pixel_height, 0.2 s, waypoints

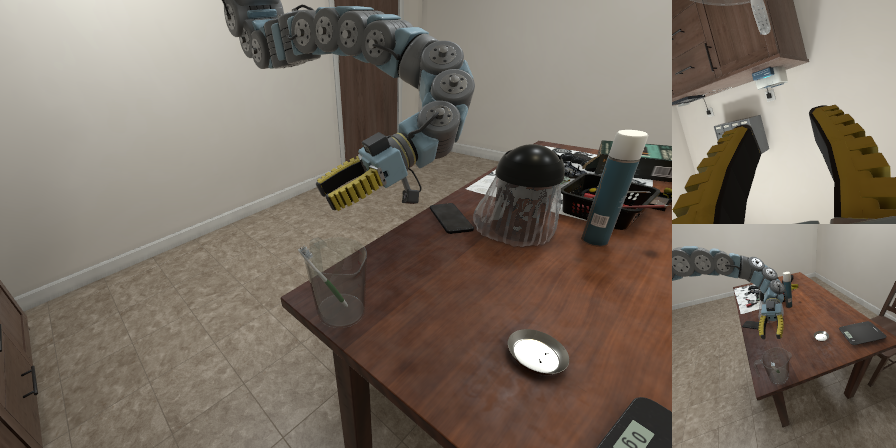R -35 251 534, -89 34 -30, 32 0 -95, 43. Camera 522, -4 50 86, 100 8 0

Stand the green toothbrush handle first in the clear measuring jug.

done
